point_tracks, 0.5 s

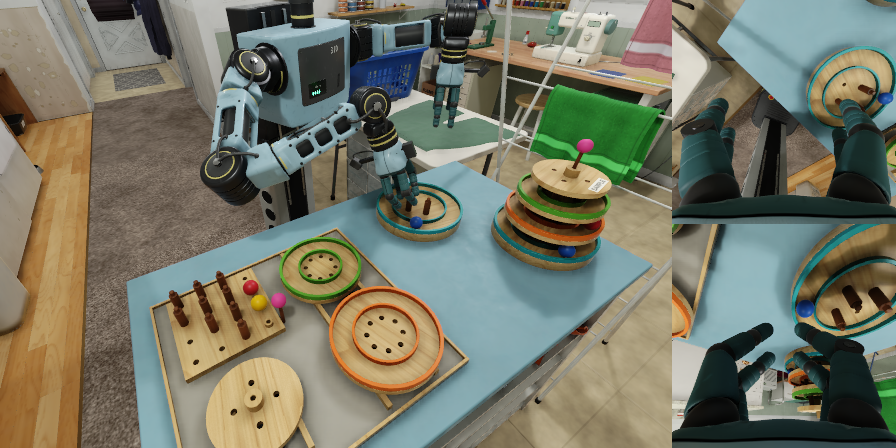R 159 -61 722, 43 77 47, 30 -61 73, 21, tips 19 -19 131, 19 19 131, -19 18 131, -19 -18 131. L 297 -307 886, 3 77 63, -23 62 -75, 112, tips 19 66 131, 19 -66 131, -19 -66 131, -19 66 131. Base. Camera 555, -3 -77 -63
0: (386.8, 149.4, 0.665)
1: (404.0, 201.1, 0.707)
2: (406.6, 191.1, 0.737)
3: (0.019, -0.019, 0.131)
4: (0.019, 0.019, 0.131)
5: (-0.019, 0.018, 0.131)
6: (-0.019, -0.018, 0.131)
10: (450.5, 65.7, 0.810)
11: (442.5, 121.6, 0.837)
12: (441.4, 104.4, 0.936)
13: (0.019, 0.066, 0.131)
14: (0.019, -0.066, 0.131)
15: (-0.019, -0.066, 0.131)
16: (-0.019, 0.066, 0.131)
base: (0.000, 0.000, 0.000)

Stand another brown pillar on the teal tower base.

0: (351.9, 162.3, 0.619)
1: (363.6, 221.6, 0.650)
2: (376.1, 212.2, 0.673)
10: (450.5, 65.8, 0.810)
11: (442.5, 121.7, 0.837)
12: (441.4, 104.5, 0.936)
